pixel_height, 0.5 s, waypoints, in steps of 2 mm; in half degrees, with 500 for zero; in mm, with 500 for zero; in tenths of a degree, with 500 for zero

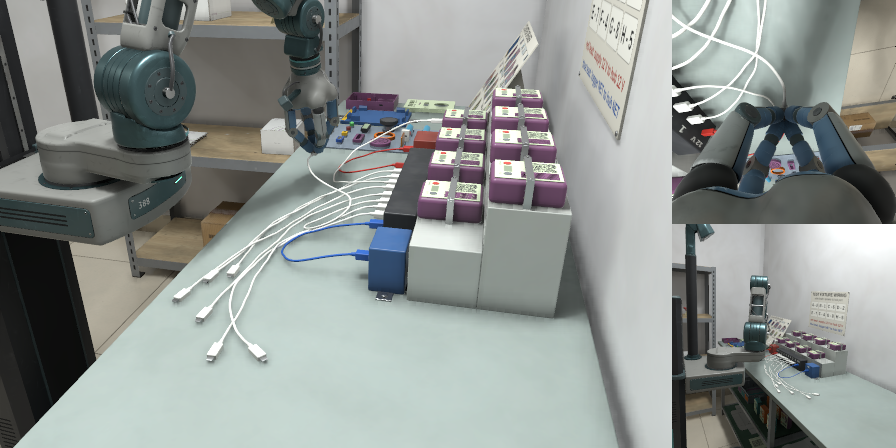R -45 379 1178, 9 98 20, -36 -15 92, 5, tips 0 -13 159, 15 0 159, 0 10 159, -9 0 159. Base. Camera 1276, 0 44 90, 100 1 0

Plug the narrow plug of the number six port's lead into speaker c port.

R331120474503542498495t500511494i483500491m500483491r517500491
